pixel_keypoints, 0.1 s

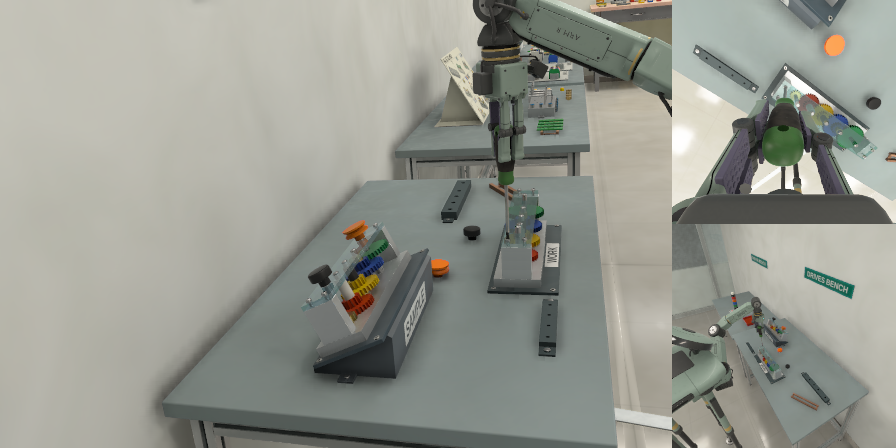R 294 -133 1217, 11 94 32, -30 -27 91, 33. Base. Camera 568, -11 -94 -32

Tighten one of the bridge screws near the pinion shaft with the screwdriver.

R661285502665389514663385490
